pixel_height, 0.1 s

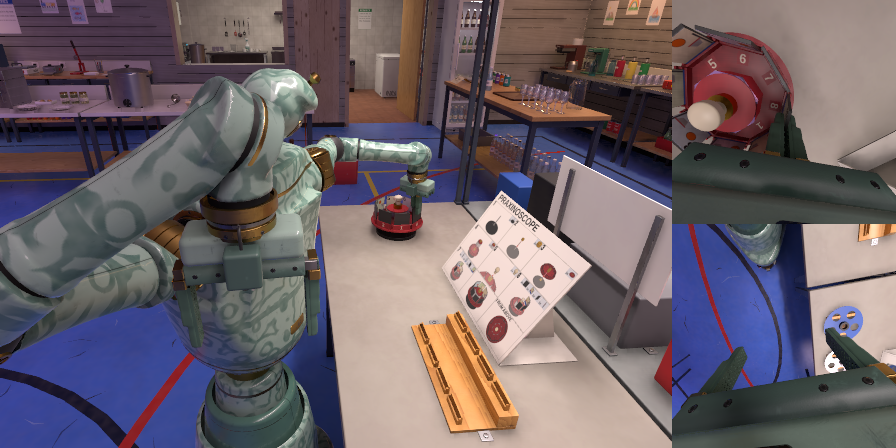R -86 295 353, 2 100 0, 99 -2 14, 110. L 286 602 1348, 8 99 8, 76 0 -66, 3. Base. Camera 715, 0 44 90, 100 0 0

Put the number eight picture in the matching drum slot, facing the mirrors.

R254326420 L415211109500501500497
